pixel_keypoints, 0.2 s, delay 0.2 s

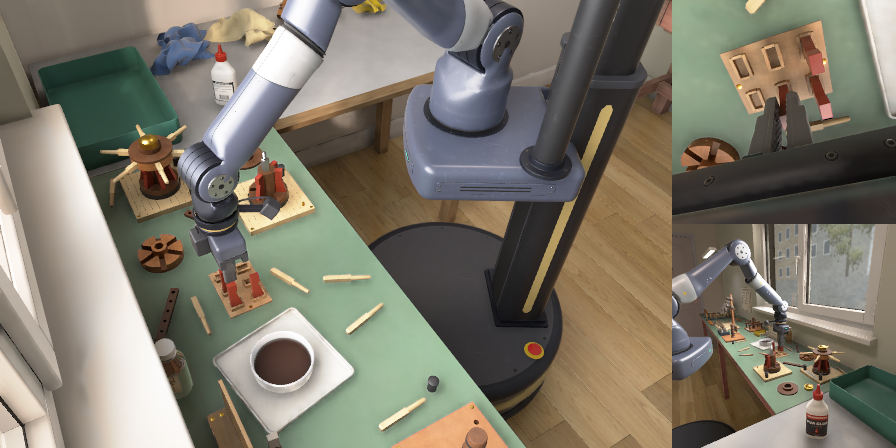R -184 81 1004, -1 70 72, 48 63 -61, 8. Base. Camera 833, 1 -70 -72

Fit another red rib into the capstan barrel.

R383473487392543487395555491 B500500500
